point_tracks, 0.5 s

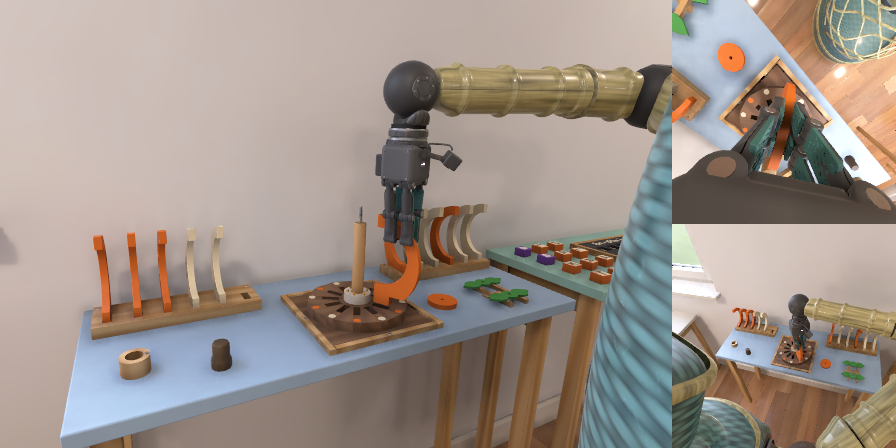R 112 14 696, -2 97 24, -54 19 -82, 11. Camera 348, 3 -97 -24
0: (405.4, 160.3, 0.667)
1: (404.5, 229.4, 0.709)
2: (396.9, 233.3, 0.684)

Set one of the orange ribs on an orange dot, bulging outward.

0: (403.4, 167.5, 0.670)
1: (401.3, 236.6, 0.707)
2: (396.4, 239.2, 0.691)
